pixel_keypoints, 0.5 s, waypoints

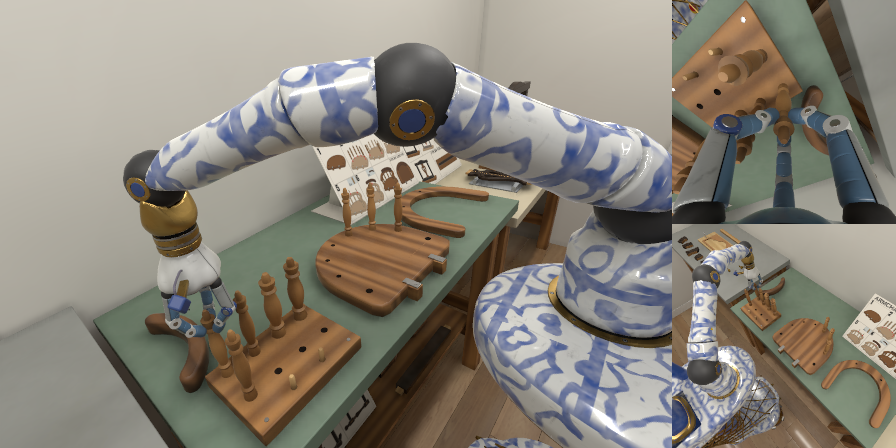R -207 163 560, 9 88 47, -96 -5 28, 13, tips 0 -15 146, 12 7 146, -13 8 145. Base. Camera 537, -9 -88 -47

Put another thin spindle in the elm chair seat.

R341510464371609471360607465t500505498i493496496m507495497
